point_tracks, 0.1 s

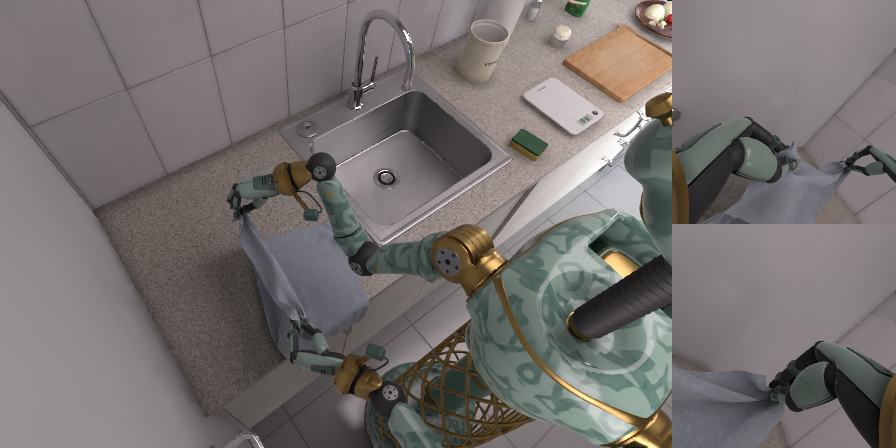R -200 -26 852, -53 50 69, -84 -18 -51, 0, tips 12 33 104, 18 40 105, 4 37 105. L -66 167 741, -32 -75 58, 94 -30 14, 0, tips 14 -40 102, 19 -46 107, 4 -31 101. Camera 1867, 5 -52 -85
0: (260.6, 176.2, 0.769)
1: (241.3, 211.0, 0.857)
2: (231.9, 209.1, 0.847)
3: (0.012, 0.033, 0.104)
4: (0.018, 0.040, 0.105)
5: (0.004, 0.037, 0.105)
10: (317.8, 383.3, 0.671)
11: (302.9, 315.7, 0.742)
12: (292.1, 319.4, 0.739)
13: (0.014, -0.040, 0.102)
14: (0.019, -0.046, 0.107)
15: (0.004, -0.031, 0.101)

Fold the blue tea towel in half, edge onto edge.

0: (252.5, 195.4, 0.798)
1: (240.7, 227.2, 0.892)
2: (231.3, 225.7, 0.883)
3: (0.018, 0.068, 0.082)
4: (0.014, 0.015, 0.090)
5: (0.005, 0.025, 0.097)
10: (318.5, 389.3, 0.700)
11: (301.9, 325.7, 0.775)
12: (291.7, 329.8, 0.772)
13: (0.018, -0.070, 0.082)
14: (0.014, -0.016, 0.089)
15: (0.005, -0.026, 0.097)
